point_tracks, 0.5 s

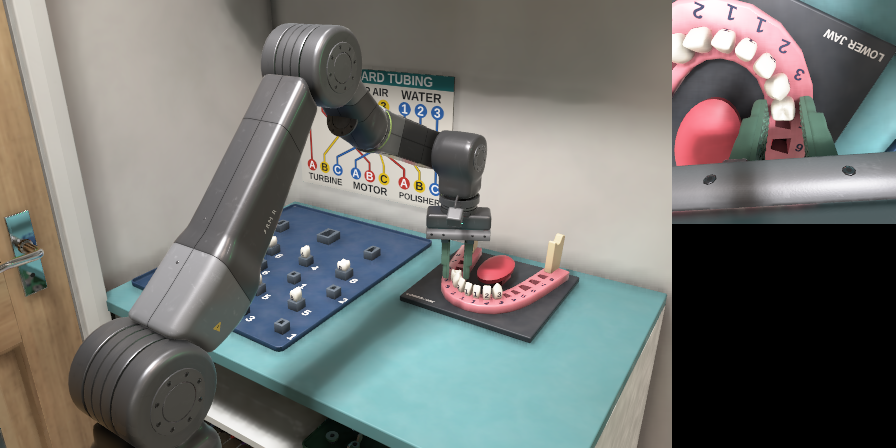R 222 87 1150, 4 92 39, -98 -3 17, 26. Base. Camera 595, -4 -92 -40
0: (457.8, 209.9, 1.102)
1: (467.7, 270.7, 1.146)
2: (442.6, 269.5, 1.153)
base: (0.000, 0.000, 0.000)

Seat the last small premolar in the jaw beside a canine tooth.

0: (437.9, 183.0, 1.100)
1: (451.2, 244.3, 1.145)
2: (420.8, 244.7, 1.148)
